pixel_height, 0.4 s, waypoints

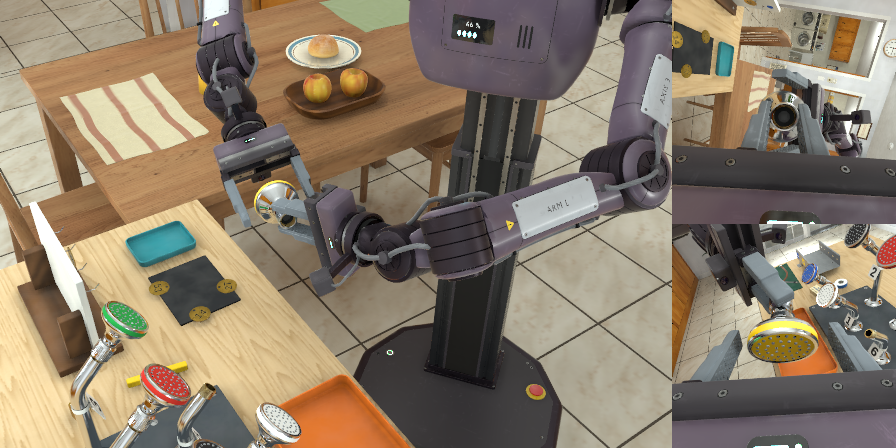R -84 648 870, 39 34 -86, -92 17 -35, 88. L -69 638 831, -74 23 63, -22 -97 11, 25. Camera 972, 0 62 79, 100 0 0

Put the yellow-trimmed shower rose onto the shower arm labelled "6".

R278204325500500500460 L285215334500500500475
